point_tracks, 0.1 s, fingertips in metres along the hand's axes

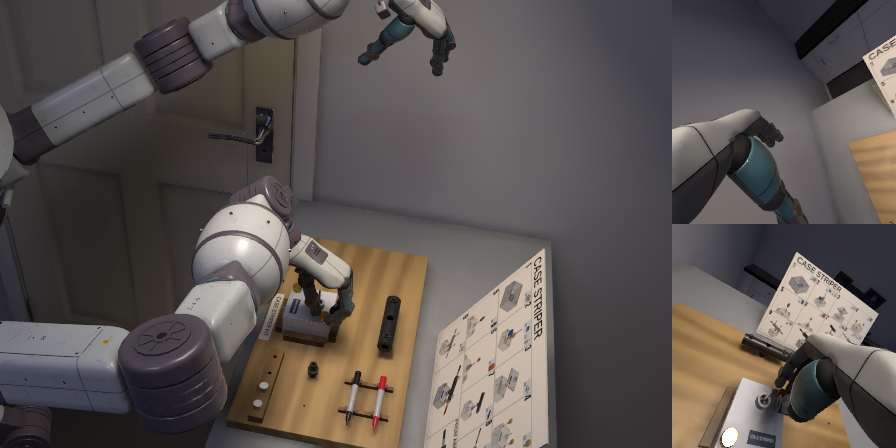R -21 161 1488, -3 79 62, 92 26 -29, 12, tips 21 41 154, 34 73 154, 9 73 155. L 123 -301 1470, -27 52 81, -95 -4 -30, 119, tips 21 14 152, 30 -130 154, 6 -130 154. Base. Camera 1157, 6 -78 -63
0: (324.9, 260.2, 1.415)
1: (315.9, 306.3, 1.493)
2: (331.5, 311.2, 1.484)
3 thumb: (0.021, 0.041, 0.154)
4 index: (0.034, 0.073, 0.154)
5 middle: (0.009, 0.073, 0.155)
10: (425.2, 12.7, 1.373)
11: (366.2, 56.5, 1.450)
12: (436.1, 64.0, 1.491)
13 thumb: (0.021, 0.014, 0.152)
14 index: (0.030, -0.130, 0.154)
15 middle: (0.006, -0.130, 0.154)
base: (0.000, 0.000, 0.000)

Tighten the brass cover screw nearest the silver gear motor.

0: (324.5, 261.4, 1.410)
1: (313.2, 308.9, 1.486)
2: (333.4, 309.2, 1.487)
3 thumb: (0.020, 0.039, 0.153)
4 index: (0.034, 0.076, 0.154)
5 middle: (0.009, 0.077, 0.155)
10: (425.2, 12.7, 1.372)
11: (366.1, 56.5, 1.449)
12: (436.0, 63.9, 1.490)
13 thumb: (0.021, 0.013, 0.152)
